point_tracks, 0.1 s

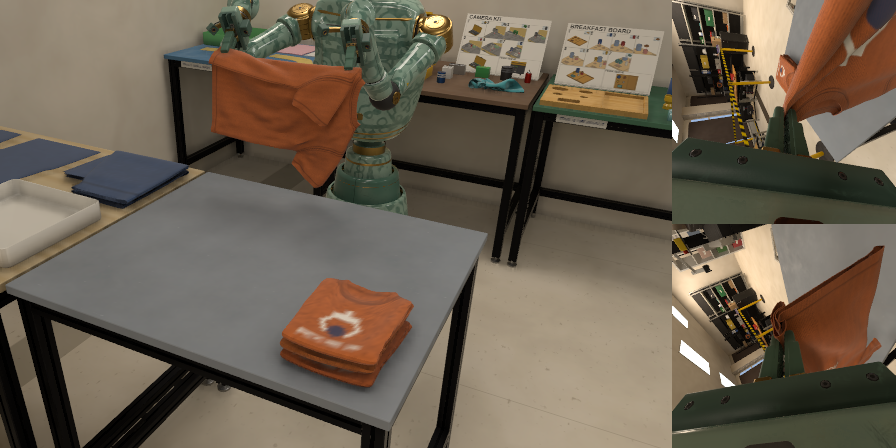R -291 -456 1580, -13 80 -58, 18 60 78, 4. L 31 -377 1449, -12 81 -58, 17 59 79, 4. Base. Camera 686, 3 -89 -45
0: (235.0, 22.6, 1.650)
1: (223.3, 46.4, 1.570)
2: (226.3, 53.9, 1.589)
10: (353.3, 36.3, 1.519)
11: (348.7, 71.2, 1.459)
12: (347.2, 63.4, 1.440)
base: (0.000, 0.000, 0.000)

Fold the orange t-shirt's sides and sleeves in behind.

0: (235.0, 22.5, 1.649)
1: (223.4, 46.5, 1.570)
2: (226.2, 53.8, 1.589)
10: (353.3, 36.2, 1.518)
11: (348.6, 70.6, 1.457)
12: (347.4, 64.1, 1.441)
base: (0.003, 0.001, 0.000)
